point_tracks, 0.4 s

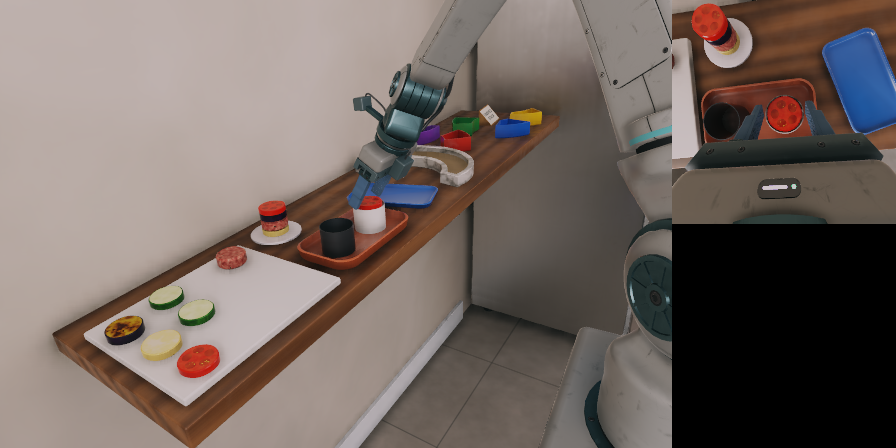R 58 -54 902, -30 68 67, 63 -38 67, 60. Camera 414, -10 -90 -43
0: (390.7, 143.1, 0.822)
1: (352.9, 201.5, 0.875)
2: (378.4, 186.8, 0.929)

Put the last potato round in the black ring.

0: (384.6, 134.0, 0.803)
1: (344.3, 195.7, 0.852)
2: (374.0, 178.5, 0.914)
